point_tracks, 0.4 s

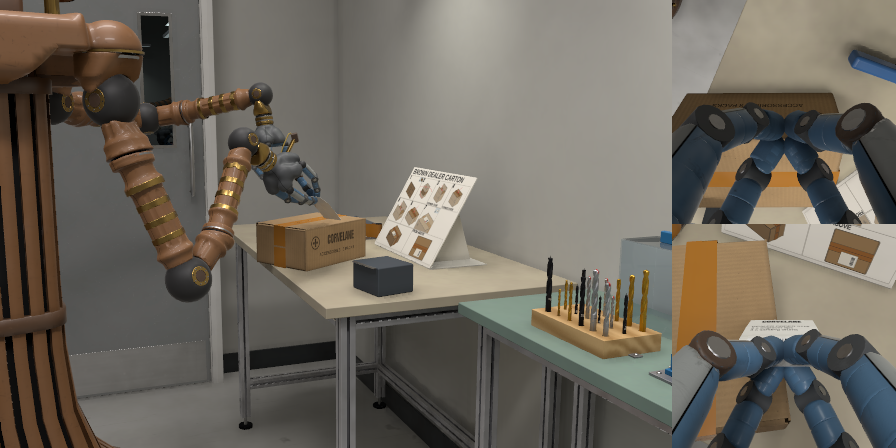R -70 -80 2068, 62 48 62, 19 68 -71, 3, tips 0 -11 178, 11 0 179, 0 11 179, -12 0 179. L -210 -149 2384, 14 99 4, -7 -3 100, 6, tips 0 13 178, 12 0 177, 0 -12 177, -12 0 177. Base. Camera 467, 0 -99 -16
0: (283.1, 173.7, 1.993)
1: (310.0, 192.9, 2.076)
2: (311.3, 198.0, 2.060)
3: (0.000, -0.011, 0.178)
4: (0.011, 0.000, 0.179)
5: (0.000, 0.011, 0.179)
6: (-0.012, 0.000, 0.179)
10: (266.7, 142.5, 2.379)
11: (271.9, 178.4, 2.396)
12: (271.8, 178.2, 2.371)
13: (0.000, 0.013, 0.178)
14: (0.012, 0.000, 0.177)
15: (0.000, -0.012, 0.177)
16: (-0.012, 0.000, 0.177)
base: (0.000, 0.000, 0.000)

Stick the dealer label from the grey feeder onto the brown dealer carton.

0: (279.4, 164.8, 2.078)
1: (302.0, 186.9, 2.163)
2: (303.1, 191.0, 2.148)
3: (0.000, -0.007, 0.176)
4: (0.002, 0.000, 0.174)
5: (0.000, 0.002, 0.174)
6: (-0.004, 0.000, 0.174)
10: (266.9, 144.2, 2.382)
11: (273.4, 179.9, 2.394)
12: (273.3, 179.4, 2.372)
13: (0.000, 0.012, 0.177)
14: (0.011, 0.000, 0.176)
15: (0.000, -0.010, 0.176)
16: (-0.010, 0.000, 0.176)
